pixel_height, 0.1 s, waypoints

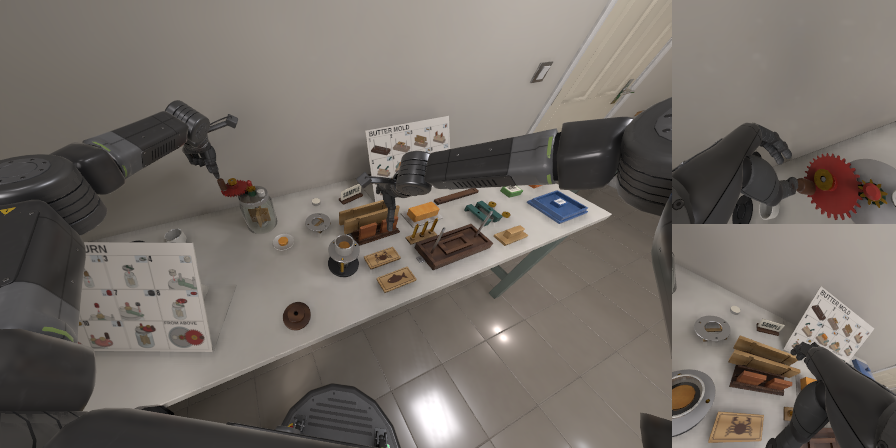R 143 449 490, 0 100 0, -3 0 100, 96, tips 15 -31 112, 21 125 112, 4 125 113, -13 126 109, -29 119 91. L -396 407 632, 0 100 0, 57 0 -82, 27, tips 15 -26 125, 23 -68 125, 6 -67 125, -10 -40 66, -22 -39 59. Base. Head 7 46. Camera 652, 0 72 69, 100 0 0

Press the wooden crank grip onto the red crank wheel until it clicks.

R383209202500500501499t499500500i500501499m500500501l499502497 L216174232500500500501t499501500i500500500m500500500r500500499l500500500 B501500500 E500499
